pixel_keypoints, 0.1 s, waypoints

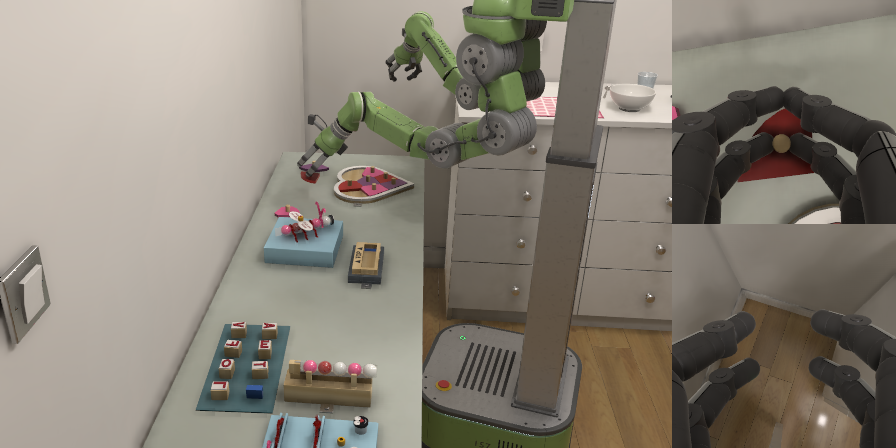R 223 -517 2530, -15 40 90, 97 -11 21, 35, tips 18 -26 146, 18 26 146, -18 26 147, -18 -26 147. L -84 -165 2120, -60 60 53, 32 -43 85, 0, tips 18 6 146, 18 -7 146, -18 -14 147, -18 11 148. Base. Camera 899, -1 -89 -45

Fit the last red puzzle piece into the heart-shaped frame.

R572242500557275500569273500t500500500i500500500m500500500r500500500 L498370500478406507474410508t500497499i500503498m500507498r500493497 B499500500
